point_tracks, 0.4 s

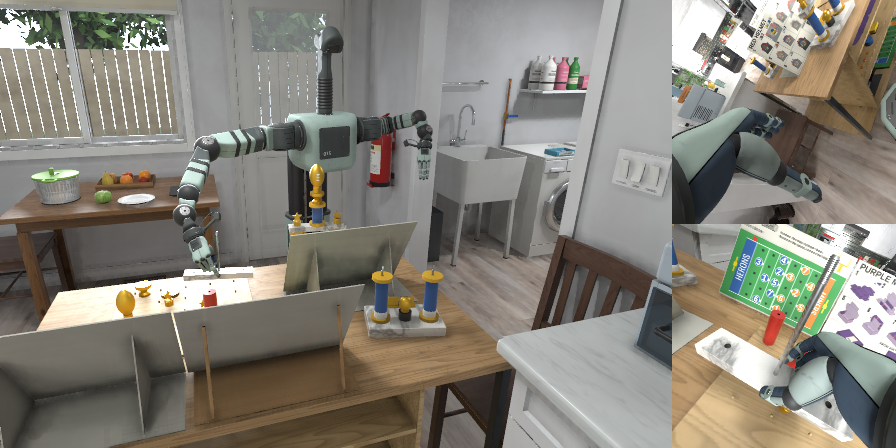R -360 142 1325, 44 80 40, 20 34 -92, 22, tips 13 15 105, 13 63 105, 5 37 55, -8 34 49. L 380 -221 1944, 1 94 35, 12 -34 93, 81, tips 13 10 103, 18 -89 104, 3 -90 105, -11 -90 102. Base. Camera 1507, 1 -94 -34
0: (194.5, 238.6, 1.277)
1: (217.3, 266.6, 1.344)
2: (216.6, 272.7, 1.306)
3: (0.013, 0.015, 0.105)
4: (0.013, 0.063, 0.105)
5: (0.005, 0.037, 0.055)
6: (-0.008, 0.034, 0.049)
10: (421.6, 146.9, 1.903)
11: (419.3, 171.1, 1.991)
12: (420.7, 176.4, 1.897)
13: (0.013, 0.010, 0.103)
14: (0.018, -0.089, 0.104)
15: (0.003, -0.090, 0.105)
16: (-0.011, -0.090, 0.102)
base: (0.000, 0.000, 0.000)

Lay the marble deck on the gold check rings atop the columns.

0: (206.9, 228.0, 1.199)
1: (230.4, 259.9, 1.257)
2: (229.5, 264.2, 1.232)
3: (0.017, 0.050, 0.091)
4: (0.018, 0.028, 0.091)
5: (0.005, 0.038, 0.053)
6: (-0.008, 0.035, 0.047)
10: (421.8, 147.0, 1.903)
11: (419.5, 171.2, 1.991)
12: (420.8, 176.5, 1.897)
